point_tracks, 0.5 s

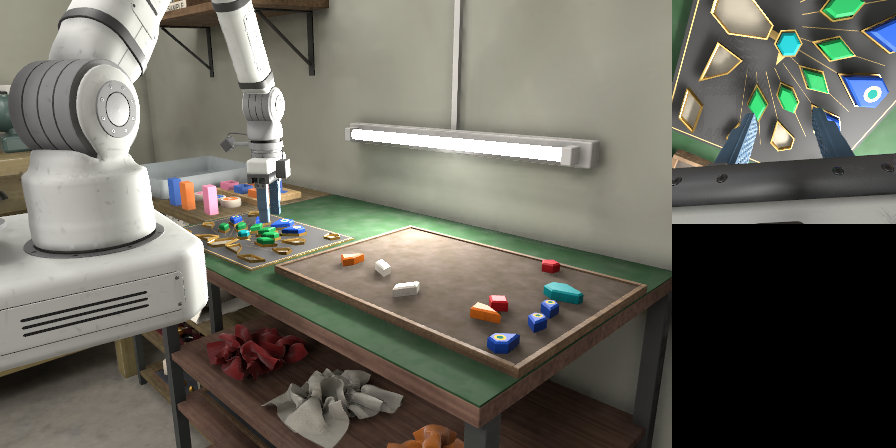R -140 -24 1169, 3 96 28, 23 -28 93, 56. Base. Camera 355, -3 -96 -27
0: (265.6, 155.3, 1.135)
1: (262.7, 216.4, 1.133)
2: (275.1, 207.1, 1.204)
base: (0.000, 0.000, 0.000)

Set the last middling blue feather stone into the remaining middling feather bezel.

0: (300.2, 163.0, 1.032)
1: (293.1, 230.0, 1.031)
2: (311.9, 219.8, 1.097)
